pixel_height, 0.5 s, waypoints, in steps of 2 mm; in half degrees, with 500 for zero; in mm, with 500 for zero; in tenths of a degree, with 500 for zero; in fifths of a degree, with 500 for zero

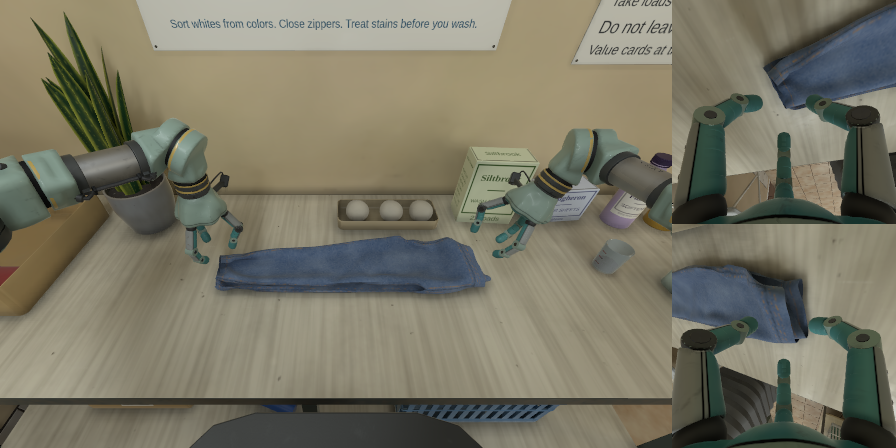R 352 485 483, -40 92 -1, 77 33 -54, 65, tips 0 -42 146, 35 20 146, -35 20 146. L -268 484 461, -2 100 -1, 97 2 23, 56, tips 0 37 147, 31 -18 147, -31 -18 147. Base. Head 0 42. Camera 1447, 0 67 74, 100 0 0

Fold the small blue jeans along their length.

R494232493517441470506t500498501i503502501m497502501 L214259457500515503501t500500500i501500500m499500500 B500500500
